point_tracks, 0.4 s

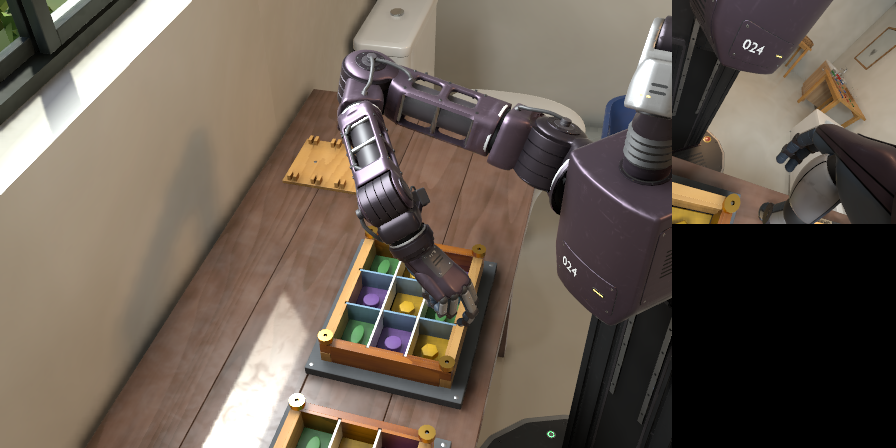R 166 126 1147, 8 74 67, 79 37 -50, 42, tips 12 12 104, 20 67 105, 5 66 105, -8 34 56, -18 33 50. Base. Camera 1076, -7 -74 -67
0: (448.3, 249.6, 1.067)
1: (429.0, 298.9, 1.162)
2: (465.0, 316.6, 1.131)
3: (0.012, 0.012, 0.104)
4: (0.020, 0.067, 0.105)
5: (0.005, 0.066, 0.105)
6: (-0.008, 0.034, 0.056)
7: (-0.018, 0.033, 0.050)
base: (0.000, 0.000, 0.000)

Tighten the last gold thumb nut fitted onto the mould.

done
